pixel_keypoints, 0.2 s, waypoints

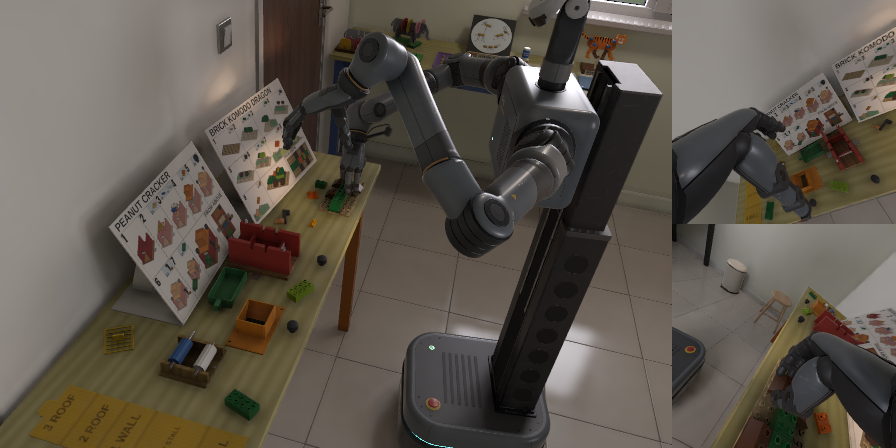R 56 -109 1723, -5 84 54, -25 51 -82, 22, tips 17 27 123, 25 64 124, 6 68 125, -14 42 56. L -34 -171 1171, -7 81 59, 99 12 -5, 96, tips 17 13 122, 29 -106 123, 6 -107 125, -18 -107 121. Camera 977, 7 -81 -59

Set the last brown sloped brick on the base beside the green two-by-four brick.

R519391501519442497517447504t503526491i499490496m500485494r500500500 L485291500
